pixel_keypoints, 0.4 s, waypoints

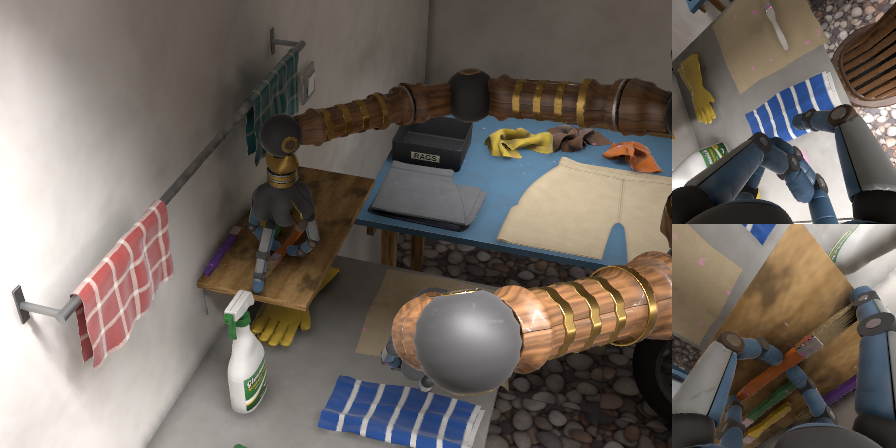R -109 58 1751, -2 80 60, -92 -24 30, 14, tips 0 -16 162, 121 0 175, 0 18 162, -124 0 174. L 156 258 1520, 2 43 90, 100 0 -2, 38, tips 0 30 175, -27 0 110, 0 -27 179, 12 0 140. Base. Camera 2206, -1 -81 -59

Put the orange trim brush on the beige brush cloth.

R446462495451534497443530494t500503498i495500502m500495497r494500496 L589680500601709500567709500t500500500i501500504m500500500r506500489 B500500500
